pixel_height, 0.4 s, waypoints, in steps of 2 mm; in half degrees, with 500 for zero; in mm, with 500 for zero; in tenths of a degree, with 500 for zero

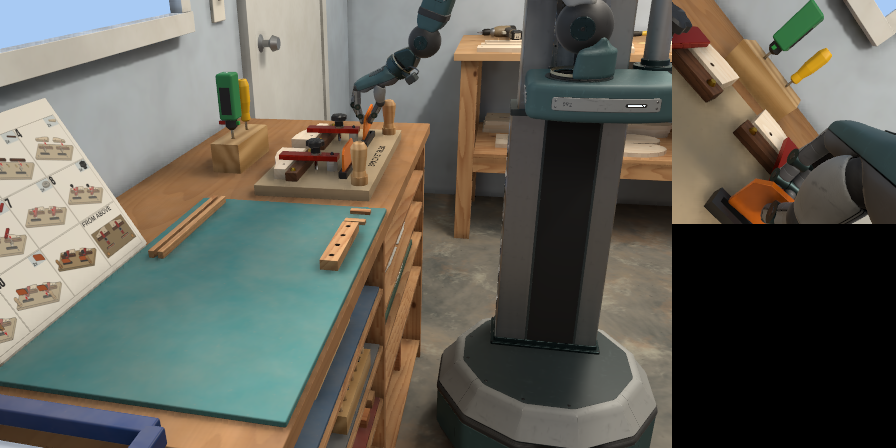R 62 392 1593, -11 98 18, -96 -15 22, 1, tips 15 37 124, 24 53 125, 7 53 125. Base. Camera 1284, -1 39 92, 100 3 0

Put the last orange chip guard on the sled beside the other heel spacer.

R367118445500500500499t500507498i498497499m499496499 B500500500
